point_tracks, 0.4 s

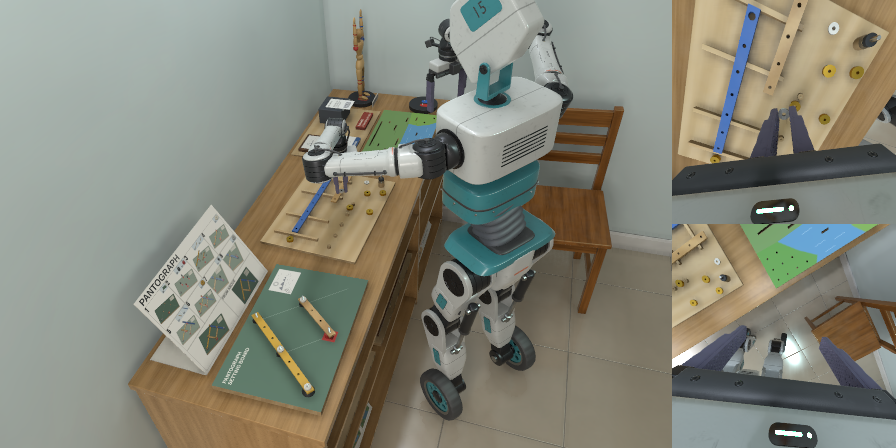R 389 -433 1986, 8 75 66, 84 -40 36, 128. L 20 -127 2027, 8 74 66, 99 -16 6, 18. Base. Camera 1344, -8 -75 -66
0: (446.5, 69.4, 1.907)
1: (428.4, 107.7, 1.959)
2: (460.6, 94.2, 2.012)
10: (338.0, 160.7, 1.948)
11: (345.6, 187.0, 2.029)
12: (335.2, 188.6, 2.026)
base: (0.000, 0.000, 0.000)

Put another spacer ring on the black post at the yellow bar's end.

0: (446.5, 69.3, 1.907)
1: (428.4, 107.6, 1.959)
2: (460.6, 94.1, 2.012)
10: (321.9, 181.2, 1.868)
11: (329.6, 208.0, 1.948)
12: (320.4, 209.5, 1.946)
